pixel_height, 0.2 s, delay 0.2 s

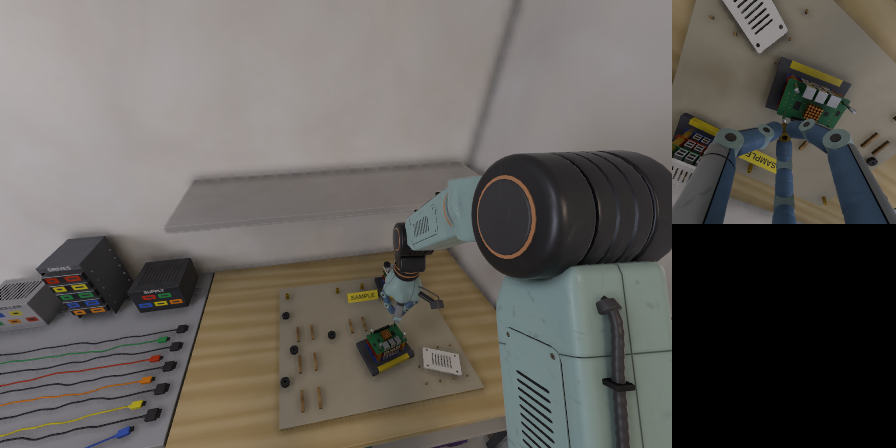R 164 596 449, -1 100 0, -97 -1 -24, 7, tips 0 -10 146, 10 6 146, -12 7 146. Base. Camera 734, 0 56 83, 100 0 0

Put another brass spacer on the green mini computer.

R396314129500500500493t500504498i495497497m507497496 B500500500
